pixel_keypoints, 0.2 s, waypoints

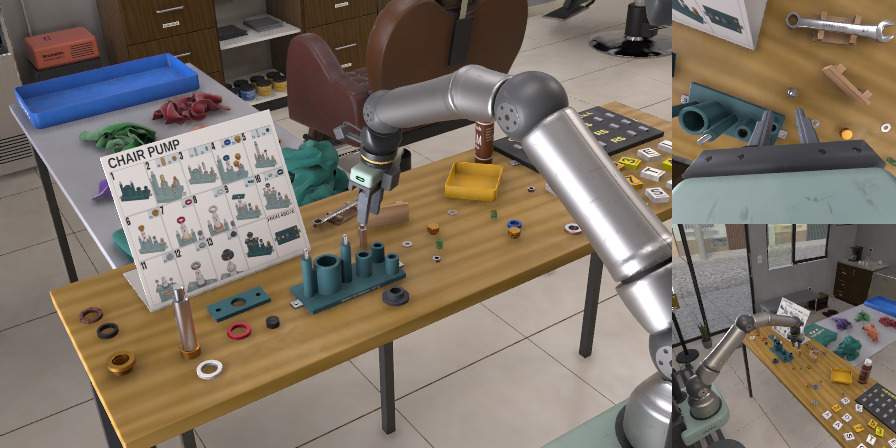R 64 -23 1540, -10 80 60, 55 -45 70, 33. Base. Camera 861, -6 -86 -51

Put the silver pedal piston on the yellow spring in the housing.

R540400511518483511533464514 B500500500
